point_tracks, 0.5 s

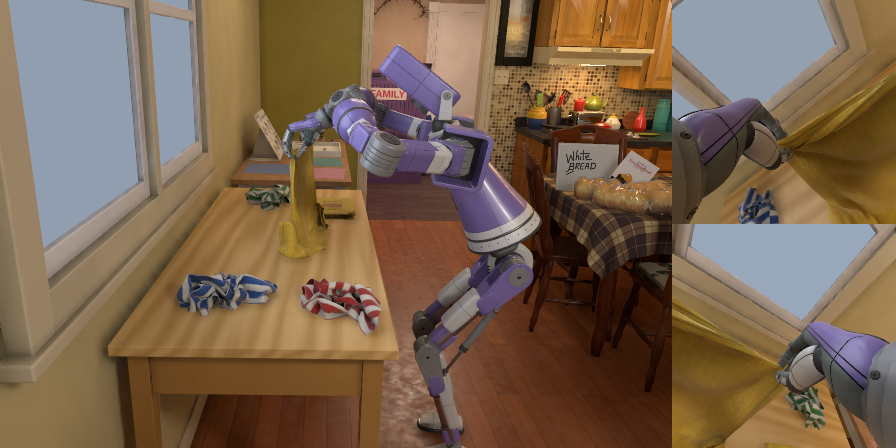R -95 -291 1970, -29 90 33, -94 -33 7, 1, tips 16 42 122, 21 58 125, 4 58 125, -13 52 121. L -129 -214 1713, -29 90 33, 94 33 -6, 1, tips 15 -40 123, 20 -56 125, 4 -56 125, -12 -51 122. Base. Camera 1450, 2 -95 -30
0: (317.7, 108.1, 1.930)
1: (310.8, 141.8, 1.969)
2: (305.4, 139.9, 1.971)
3: (0.016, 0.042, 0.122)
4: (0.021, 0.058, 0.125)
5: (0.004, 0.058, 0.125)
6: (-0.013, 0.052, 0.121)
10: (303.8, 116.2, 1.674)
11: (296.4, 154.7, 1.713)
12: (289.9, 152.5, 1.714)
13: (0.015, -0.040, 0.123)
14: (0.020, -0.056, 0.125)
15: (0.004, -0.056, 0.125)
16: (-0.012, -0.051, 0.122)
base: (0.000, 0.000, 0.000)

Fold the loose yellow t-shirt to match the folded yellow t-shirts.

0: (332.6, 86.6, 1.916)
1: (323.4, 120.4, 1.954)
2: (318.2, 118.3, 1.955)
3: (0.017, 0.052, 0.119)
4: (0.021, 0.049, 0.122)
5: (0.004, 0.054, 0.123)
10: (323.3, 91.3, 1.659)
11: (313.0, 130.2, 1.697)
12: (306.9, 127.8, 1.697)
13: (0.017, -0.052, 0.118)
14: (0.020, -0.048, 0.122)
15: (0.004, -0.052, 0.123)
16: (-0.012, -0.052, 0.122)
